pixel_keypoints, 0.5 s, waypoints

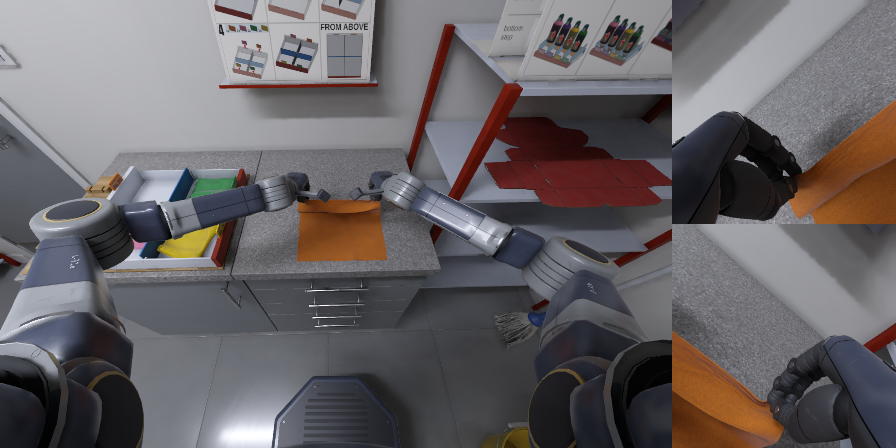R 122 -82 770, -1 43 90, -10 -90 42, 0, tips 17 47 122, 23 52 124, 7 53 124, -10 43 56, -22 42 51. L -101 -77 765, 2 43 90, -10 90 -42, 0, tips 15 -45 123, 24 -54 126, 5 -47 123, -10 -43 56, -22 -42 51. Base. Head 0 52. Camera 638, 0 -61 -79

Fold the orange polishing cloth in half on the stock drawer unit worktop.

R550445440541478454540469453t500511495i499495498m499492496r500500500l500500500 L459448439466480454467472452t502486494i497512495m500503499r500500500l500500500 B500500500
